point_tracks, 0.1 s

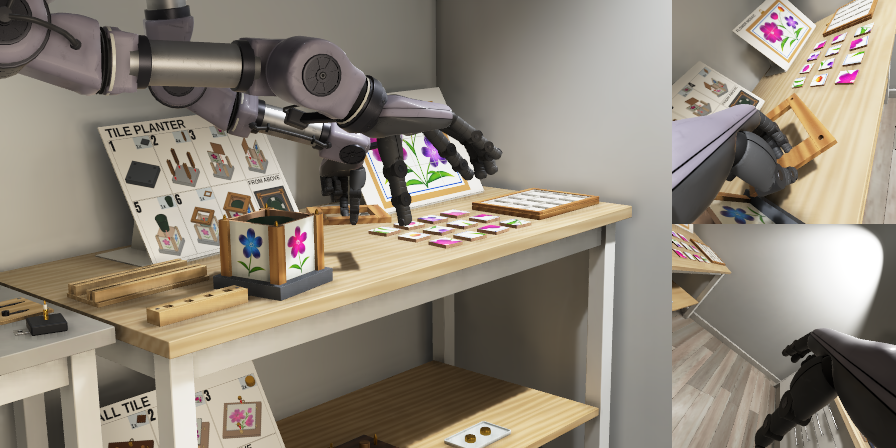R 120 -37 1216, 42 88 22, 73 -47 50, 96, tips 15 -12 123, 26 105 124, 5 106 125, -16 106 122, -40 102 103. L 30 -16 1923, 3 98 21, 13 20 -97, 19, tips 15 -29 124, 22 -63 125, 5 -63 125, -12 -42 57, -28 -40 51. Base. Camera 494, -3 -98 -21
0: (396.4, 97.4, 1.189)
1: (403.6, 214.1, 1.186)
2: (471.0, 168.9, 1.245)
3: (0.015, -0.012, 0.123)
4: (0.026, 0.105, 0.124)
5: (0.005, 0.106, 0.125)
6: (-0.016, 0.106, 0.122)
7: (-0.040, 0.102, 0.103)
10: (349.6, 149.6, 1.898)
11: (352.8, 216.3, 1.904)
12: (349.7, 212.3, 1.942)
13: (0.015, -0.029, 0.124)
14: (0.022, -0.063, 0.125)
15: (0.005, -0.063, 0.125)
16: (-0.012, -0.042, 0.057)
17: (-0.028, -0.040, 0.051)
base: (0.000, 0.000, 0.000)

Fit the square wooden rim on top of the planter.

0: (396.1, 97.4, 1.189)
1: (403.3, 214.1, 1.186)
2: (470.8, 168.9, 1.245)
10: (328.7, 125.8, 1.867)
11: (330.6, 193.0, 1.880)
12: (330.6, 190.7, 1.903)
13: (0.019, -0.062, 0.110)
14: (0.021, -0.045, 0.118)
15: (0.005, -0.046, 0.117)
16: (-0.012, -0.043, 0.056)
17: (-0.027, -0.040, 0.051)
